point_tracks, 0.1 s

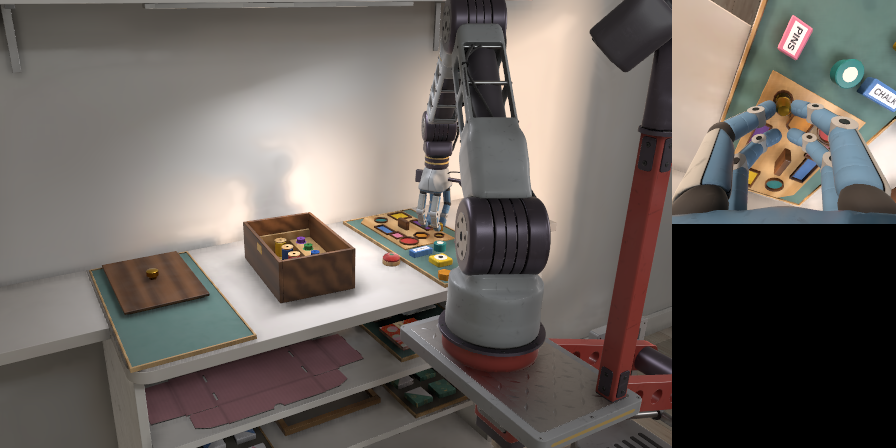R 251 -4 1593, 0 93 36, -52 31 -80, 14, tips 19 -15 147, 18 15 147, -18 11 146, -18 -11 146. Base. Camera 601, 0 -94 -35
0: (434.8, 176.9, 1.550)
1: (434.7, 219.5, 1.607)
2: (429.5, 223.5, 1.580)
3: (0.019, -0.015, 0.147)
4: (0.018, 0.015, 0.147)
5: (-0.018, 0.011, 0.146)
6: (-0.018, -0.011, 0.146)
base: (0.000, 0.000, 0.000)

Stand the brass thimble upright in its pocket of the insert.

0: (434.1, 181.1, 1.554)
1: (433.0, 224.3, 1.605)
2: (430.0, 226.7, 1.589)
3: (0.019, -0.013, 0.146)
4: (0.018, 0.011, 0.145)
5: (-0.018, 0.012, 0.146)
6: (-0.018, -0.012, 0.146)
